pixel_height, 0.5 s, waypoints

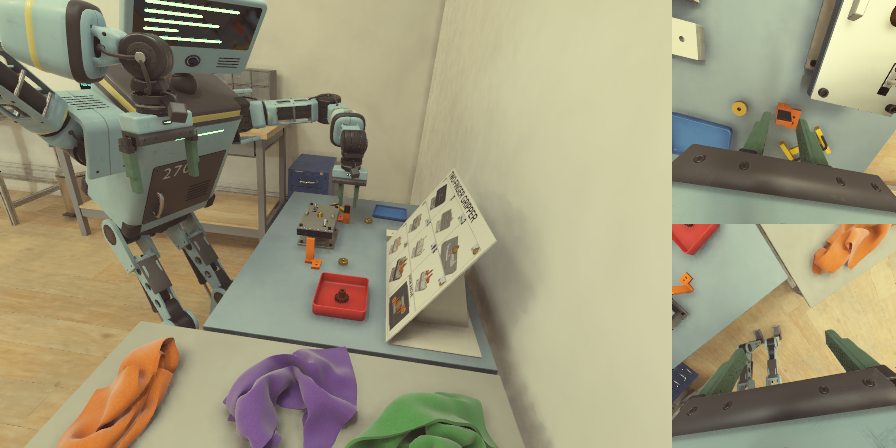R -306 238 632, 0 100 0, -50 0 -87, 110. L 70 455 1077, 0 100 0, -99 0 13, 36. Base. Camera 531, 3 45 89, 100 -7 0

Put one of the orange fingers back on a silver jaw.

R166177293 L346208054500500500500 B500500500
